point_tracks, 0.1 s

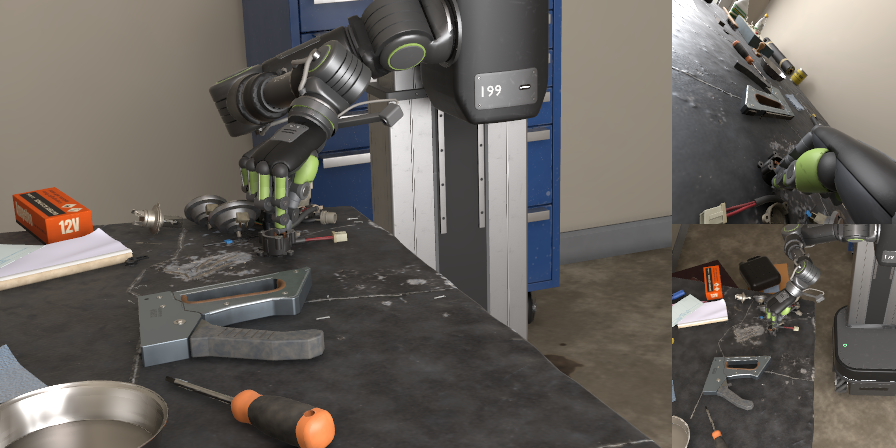R -65 -1 1353, -8 99 13, -60 6 -80, 0, tips 16 44 113, 20 58 111, 6 50 63, -12 46 57, -25 44 53. Camera 429, -5 -95 -30
0: (288.9, 122.8, 1.338)
1: (286.6, 221.7, 1.361)
2: (276.1, 222.6, 1.345)
3: (0.016, 0.044, 0.113)
4: (0.020, 0.058, 0.111)
5: (0.006, 0.050, 0.063)
6: (-0.012, 0.046, 0.057)
7: (-0.025, 0.044, 0.053)

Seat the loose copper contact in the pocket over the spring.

0: (287.9, 125.1, 1.337)
1: (285.7, 223.9, 1.361)
2: (275.2, 224.9, 1.345)
3: (0.017, 0.052, 0.111)
4: (0.021, 0.052, 0.110)
7: (-0.025, 0.044, 0.054)
